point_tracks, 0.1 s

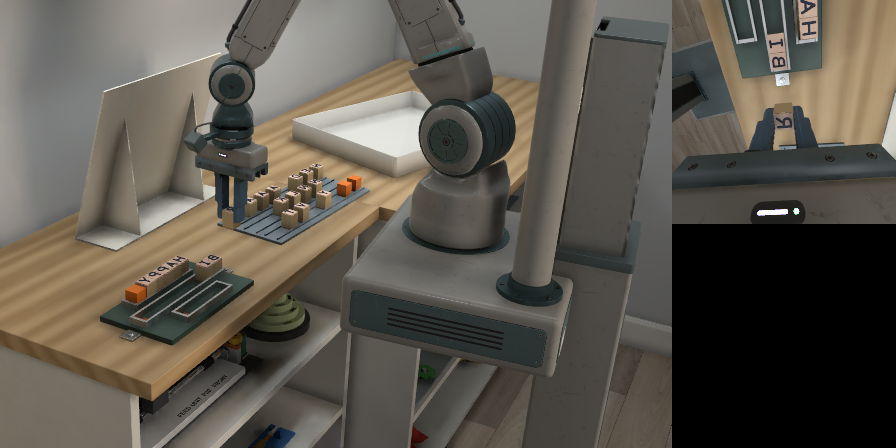R -173 -19 1519, -5 91 40, -87 -24 43, 21. Base. Camera 1505, 5 -91 -40
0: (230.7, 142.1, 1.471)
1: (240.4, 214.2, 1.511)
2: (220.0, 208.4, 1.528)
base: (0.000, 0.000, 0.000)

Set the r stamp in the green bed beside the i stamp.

0: (209.1, 154.2, 1.423)
1: (217.2, 227.9, 1.463)
2: (200.3, 223.1, 1.477)
